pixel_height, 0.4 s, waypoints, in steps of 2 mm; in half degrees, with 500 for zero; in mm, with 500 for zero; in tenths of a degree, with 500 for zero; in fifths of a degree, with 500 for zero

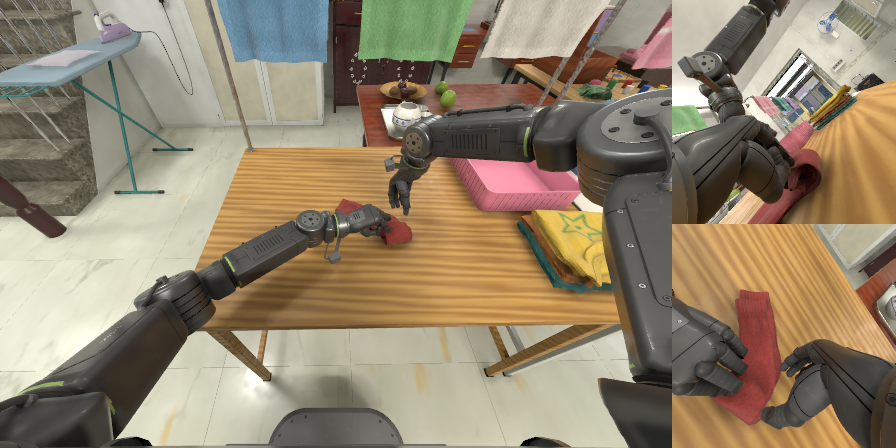R 168 451 460, 12 89 -45, -21 46 86, 50, tips 13 8 104, 18 71 105, 3 71 106, -11 71 102, -23 73 92. L 132 485 412, 72 67 18, -65 74 -17, 0, tips 17 -37 68, 15 -41 105, 5 -37 62, -9 -34 56, -19 -32 50. Base. Head 0 48. Camera 1306, 0 75 67, 100 0 0

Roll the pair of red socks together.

R406212434555499514499t500501500i500500500m500500499l500500500 L386229411t500500500i500500500m500500501r500501500l500500500 B500500500
